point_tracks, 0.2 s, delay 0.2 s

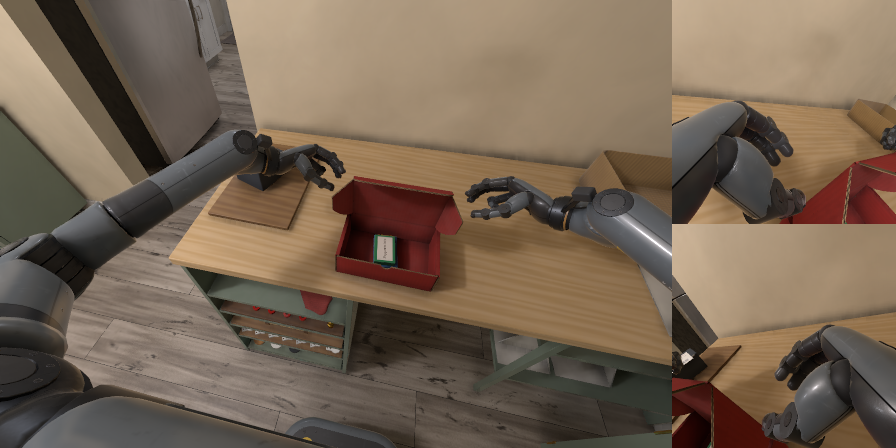R 304 -44 621, -85 24 46, 13 -76 64, 37, tips 17 20 123, 26 73 125, 6 74 125, -13 40 67. L -6 -109 671, 79 59 17, -40 71 -58, 37, tips 17 -20 124, 26 -73 125, 6 -74 125, -13 -40 67. Base. Head 12 50. Camera 1408, 0 -64 -77
0: (540.4, 186.3, 0.565)
1: (477.4, 212.5, 0.603)
2: (472.6, 193.8, 0.639)
3: (0.017, 0.020, 0.123)
4: (0.026, 0.073, 0.125)
5: (0.006, 0.074, 0.125)
6: (-0.013, 0.040, 0.067)
10: (290.8, 144.5, 0.651)
11: (327.5, 184.4, 0.655)
12: (337.3, 169.5, 0.688)
13: (0.017, -0.020, 0.124)
14: (0.026, -0.073, 0.125)
15: (0.006, -0.074, 0.125)
16: (-0.013, -0.040, 0.067)
base: (0.000, 0.000, 0.000)
head: (0.207, 0.873)

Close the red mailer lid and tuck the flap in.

0: (532.9, 185.9, 0.570)
1: (472.0, 213.4, 0.602)
2: (466.1, 194.5, 0.638)
5: (0.006, 0.073, 0.125)
10: (290.8, 144.5, 0.651)
11: (327.5, 184.5, 0.655)
12: (337.3, 169.6, 0.688)
16: (-0.013, -0.040, 0.066)
